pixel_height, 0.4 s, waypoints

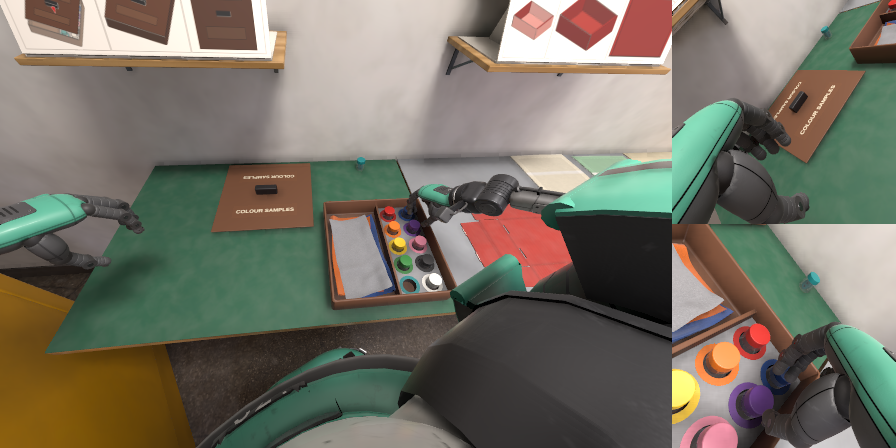R 256 479 401, 0 100 8, -47 -7 88, 35, tips 14 22 124, 24 71 125, 7 72 125, -10 41 66, -22 39 59. L -348 332 201, 11 97 21, -44 24 -87, 50, tips 15 -14 124, 21 -79 126, 4 -79 125, -13 -79 122, -28 -82 109. Base. Head -30 48. Camera 559, 4 79 61, 100 -5 0

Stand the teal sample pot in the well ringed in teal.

R411198108501498500501t500500500i500500500m500500500r500500499l500500500 L117242227500500500501t500500500i500500500m500500500r500500500l500500500 B500500500 E501500
